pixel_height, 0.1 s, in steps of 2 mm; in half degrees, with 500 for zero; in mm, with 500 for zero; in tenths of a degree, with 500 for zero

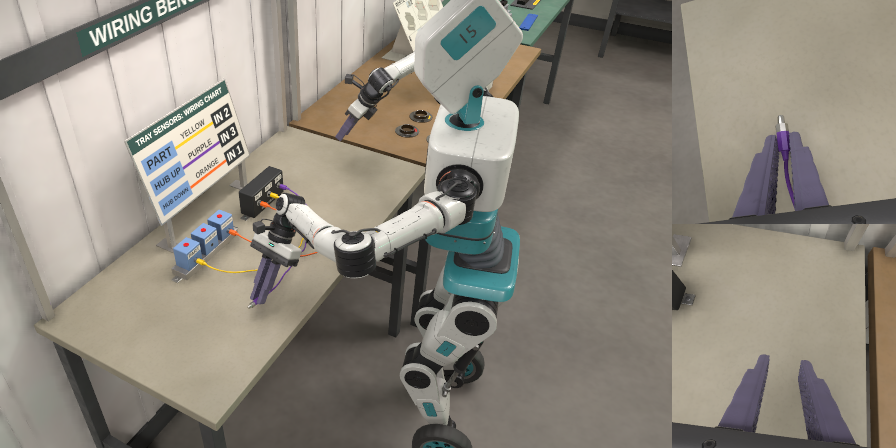R 25 1097 1864, -43 87 25, 50 0 87, 34. L -202 1193 1188, -34 84 -41, -77 0 64, 14. Base. Camera 2106, 0 62 78, 100 0 0

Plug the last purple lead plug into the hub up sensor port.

R342132505 L251283468500530500487 B500500500
